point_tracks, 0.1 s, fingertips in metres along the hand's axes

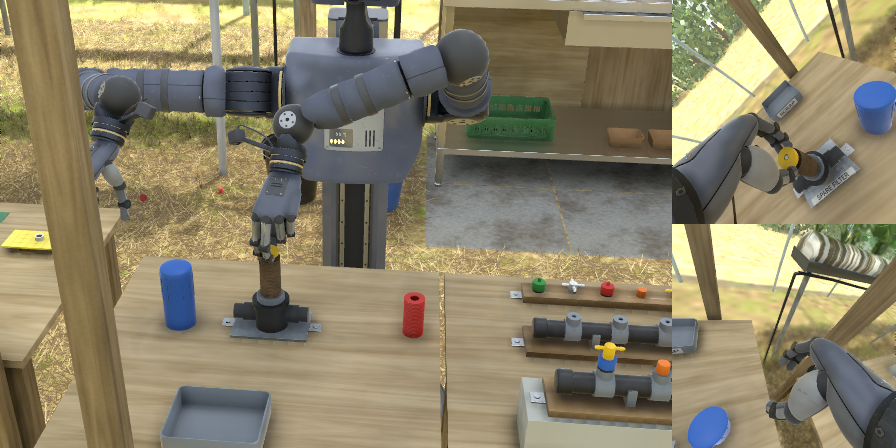R -398 -6 1477, 22 93 28, -68 35 -64, 56, tips 15 12 125, 24 82 125, 6 82 125, -10 40 66, -22 39 60. L -117 44 1496, 0 88 48, 27 -47 84, 24, tips 15 -27 124, 24 -66 125, 6 -66 125, -10 -43 56, -22 -42 51. Base. Camera 930, 0 -87 -49
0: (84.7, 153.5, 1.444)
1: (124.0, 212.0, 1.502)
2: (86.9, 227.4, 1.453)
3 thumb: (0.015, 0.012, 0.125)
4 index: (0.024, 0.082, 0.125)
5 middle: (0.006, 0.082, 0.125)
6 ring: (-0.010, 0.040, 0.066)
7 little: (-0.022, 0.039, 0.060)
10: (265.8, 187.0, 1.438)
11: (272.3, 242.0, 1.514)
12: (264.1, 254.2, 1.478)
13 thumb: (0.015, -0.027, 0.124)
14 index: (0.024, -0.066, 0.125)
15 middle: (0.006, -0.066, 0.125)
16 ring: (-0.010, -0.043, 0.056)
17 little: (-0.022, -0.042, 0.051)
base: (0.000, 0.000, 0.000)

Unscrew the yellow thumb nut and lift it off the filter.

0: (84.5, 153.5, 1.443)
1: (124.0, 212.0, 1.502)
2: (86.7, 227.5, 1.453)
3 thumb: (0.015, 0.011, 0.125)
4 index: (0.024, 0.083, 0.125)
7 little: (-0.021, 0.039, 0.059)
10: (265.3, 187.0, 1.437)
11: (266.9, 244.0, 1.508)
12: (268.8, 252.3, 1.483)
13 thumb: (0.018, -0.050, 0.117)
14 index: (0.022, -0.055, 0.122)
15 middle: (0.006, -0.054, 0.121)
17 little: (-0.021, -0.041, 0.051)
